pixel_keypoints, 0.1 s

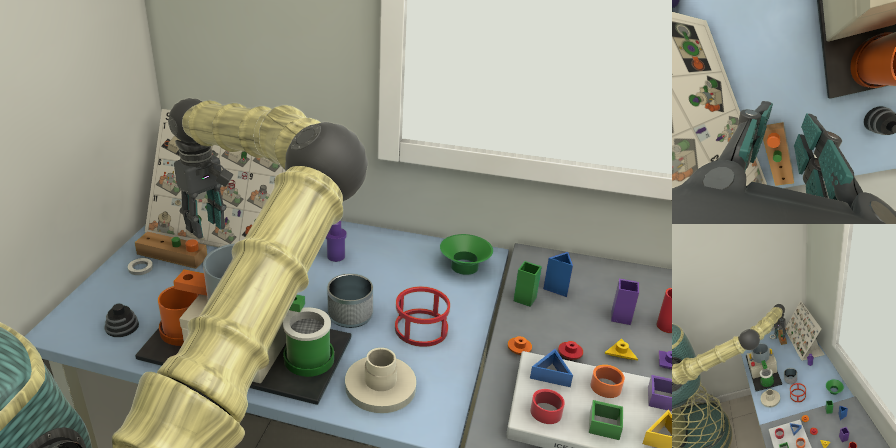R -277 -4 1505, 2 85 52, -75 35 -55, 42. Base. Camera 926, -1 -85 -53

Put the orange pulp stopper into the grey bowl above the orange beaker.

R355425521372491520352506520 B500500500
